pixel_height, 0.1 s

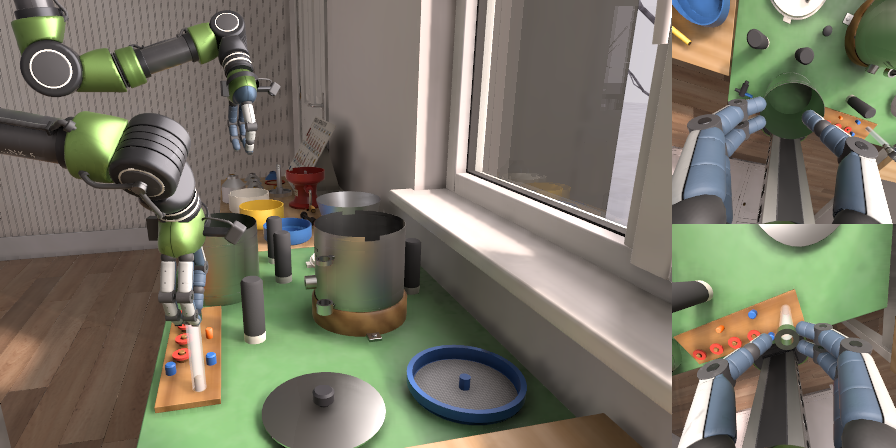R -205 313 624, 0 100 0, -5 0 -100, 26, tips 0 -22 145, 12 21 147, -12 21 147. L -195 146 1053, 0 100 0, 44 0 -90, 40, tips 0 29 145, 12 -28 146, -12 -28 146. Base. Camera 452, 0 29 96, 100 1 0

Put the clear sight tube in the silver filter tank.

R191310134500500500491t500505500i500495500m500495500 L244144306500500500501t500500500i500500501m500500501 B500500500
